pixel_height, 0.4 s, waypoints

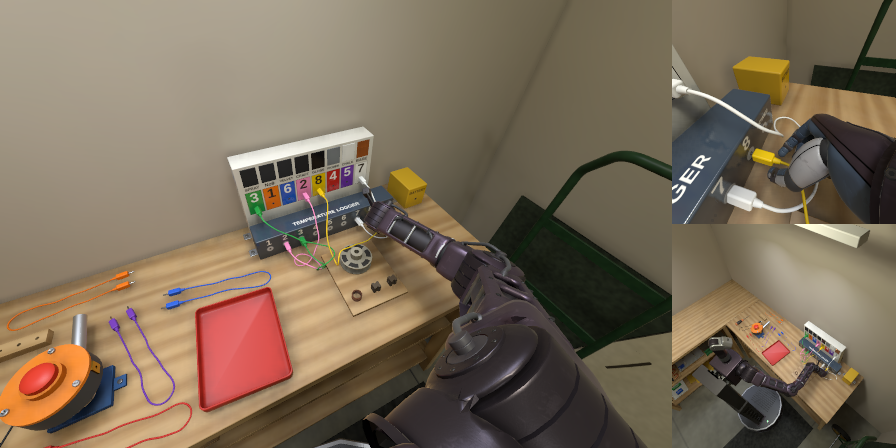R 133 601 599, -36 79 49, 91 17 38, 9, tips 13 24 104, 13 55 105, 5 36 61, -8 34 55, -18 33 50. Base. Head -37 46. Camera 638, 1 71 70, 100 -1 0

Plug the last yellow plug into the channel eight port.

R376222038500500500494t499504500i501494500m500500500r500500500l501501500 B500500500
